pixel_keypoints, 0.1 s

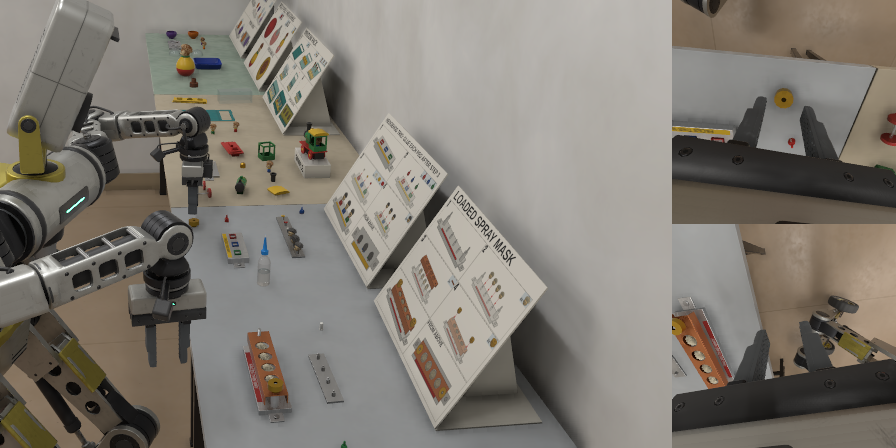R -263 206 1296, -8 91 41, -94 7 -33, 36. L -343 -45 1992, -8 91 41, -10 -42 90, 40. Base. Camera 864, 7 -91 -41

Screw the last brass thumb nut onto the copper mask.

R332595500 L358401500358464498357477502 B500500500
